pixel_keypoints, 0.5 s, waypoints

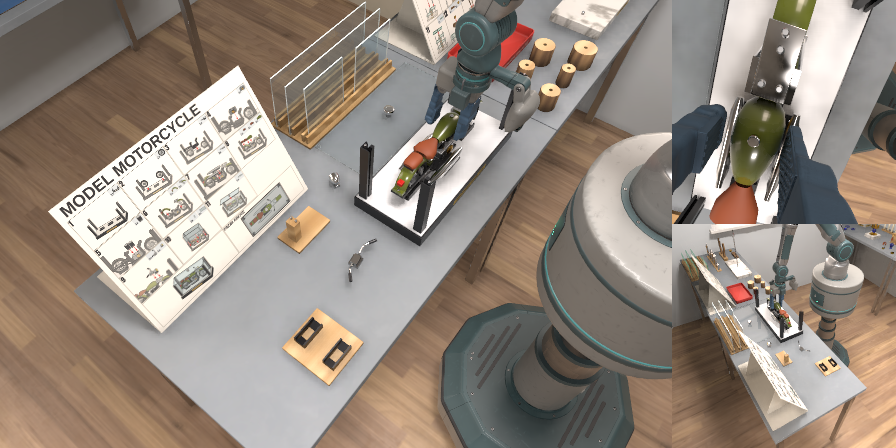R 246 -189 1097, 0 54 84, 79 52 -34, 50. Base. Camera 1706, -2 -55 -83

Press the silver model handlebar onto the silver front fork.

R631252436607318440632337443 B500500500
